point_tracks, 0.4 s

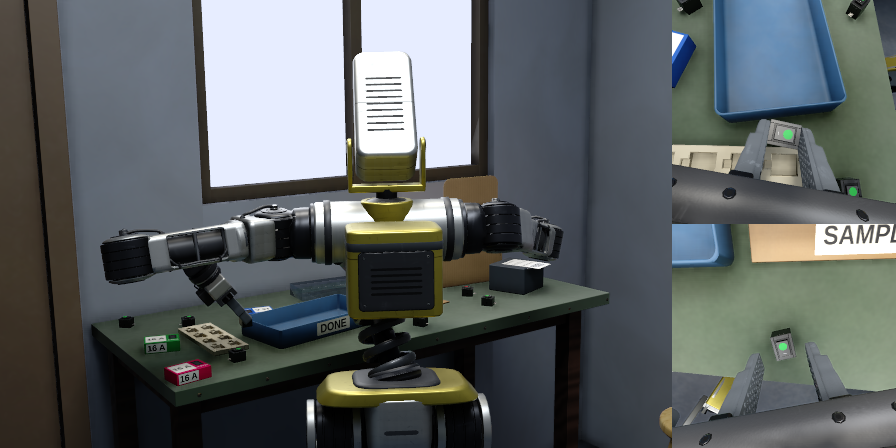R 203 191 1926, 3 99 17, 61 -15 78, 44. L -209 205 1799, 56 72 41, 39 21 -90, 30. Base. Camera 557, -3 -99 -16
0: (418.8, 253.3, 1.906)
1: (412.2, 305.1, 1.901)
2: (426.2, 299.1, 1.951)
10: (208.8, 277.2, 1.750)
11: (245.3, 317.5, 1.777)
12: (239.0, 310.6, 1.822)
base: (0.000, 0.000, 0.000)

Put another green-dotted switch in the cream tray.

0: (418.8, 253.4, 1.906)
1: (412.2, 305.1, 1.901)
2: (426.2, 299.2, 1.951)
10: (199.6, 289.1, 1.732)
11: (235.1, 329.6, 1.765)
12: (226.8, 325.1, 1.802)
